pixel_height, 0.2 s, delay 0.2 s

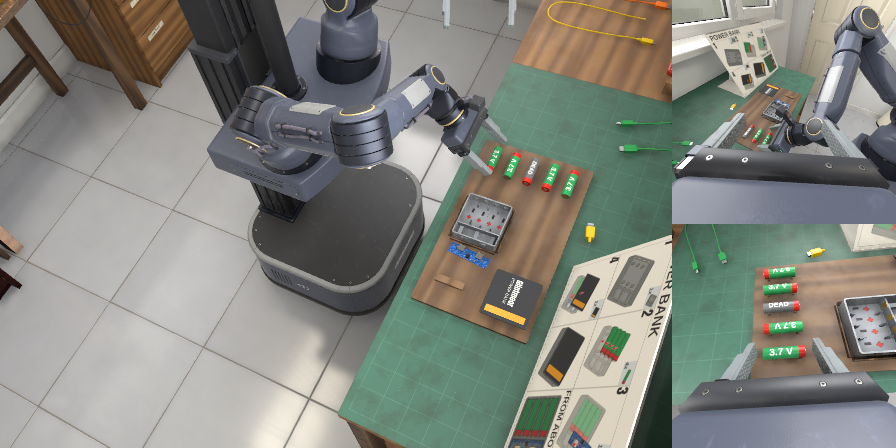R 161 1230 858, 62 72 -32, -45 0 -89, 80. L 134 968 988, -10 42 -90, -99 -4 10, 110. Base. Camera 1270, -13 86 50, 99 15 0

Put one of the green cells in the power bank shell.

R492154036500500500460 L477020301 B500500500
